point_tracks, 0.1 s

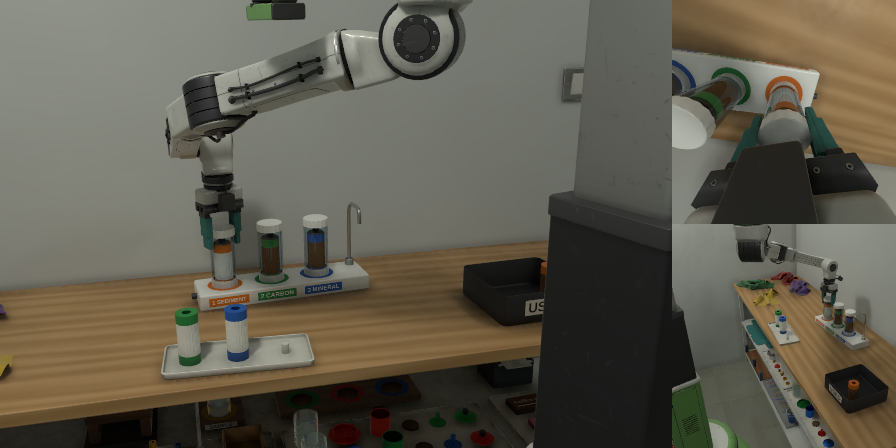R -257 37 1536, 2 96 29, -80 19 -57, 58. Base. Camera 613, -2 -96 -28
0: (217.5, 187.5, 1.502)
1: (236.2, 235.8, 1.558)
2: (205.4, 242.7, 1.514)
base: (0.000, 0.000, 0.000)

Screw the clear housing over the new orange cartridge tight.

0: (217.5, 188.6, 1.502)
1: (239.3, 236.4, 1.561)
2: (202.3, 244.3, 1.511)
